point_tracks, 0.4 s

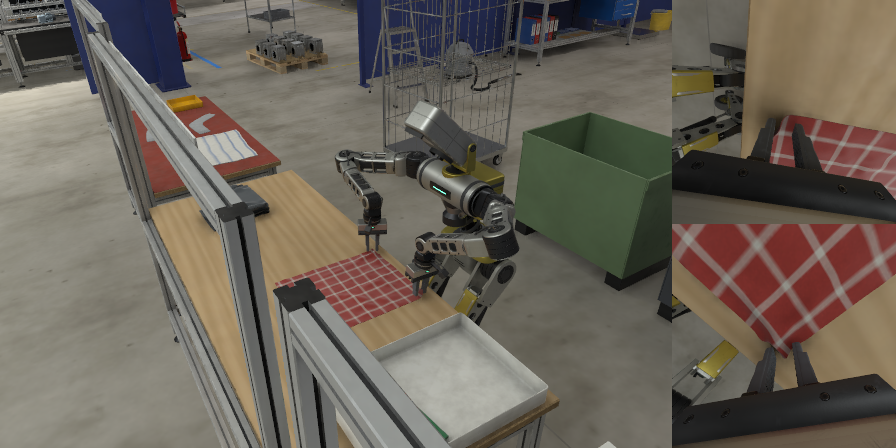R 144 93 2088, 4 86 51, -100 3 2, 24. L 291 232 1836, -2 82 58, -89 25 -39, 25. Base. Camera 1977, -6 -86 -51
0: (371.2, 220.4, 2.027)
1: (377.0, 246.4, 2.087)
2: (365.8, 246.7, 2.088)
10: (422.8, 262.9, 1.767)
11: (413.3, 291.5, 1.827)
12: (424.0, 287.7, 1.845)
base: (0.000, 0.000, 0.000)

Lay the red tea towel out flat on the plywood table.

0: (370.9, 219.1, 2.026)
1: (378.9, 245.1, 2.086)
2: (363.4, 245.5, 2.087)
10: (423.0, 261.9, 1.763)
11: (411.6, 291.3, 1.820)
12: (426.1, 286.1, 1.844)
